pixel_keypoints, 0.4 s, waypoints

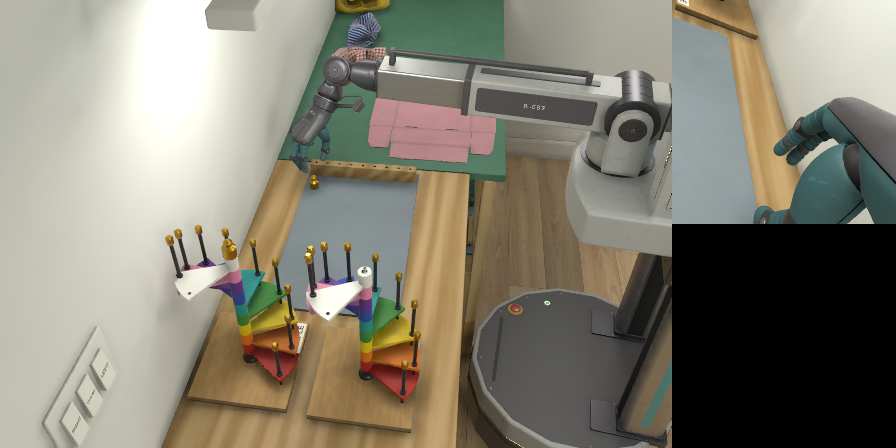R -58 -156 1687, 5 76 65, -76 45 -46, 48, tips 14 16 122, 24 79 123, 7 79 123, -8 31 78, -18 32 70. Base. Camera 1966, -4 -74 -67

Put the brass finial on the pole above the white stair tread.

R473356550487404550465423547t500500500i500500501m500500500r500500499l500500500 B500500500
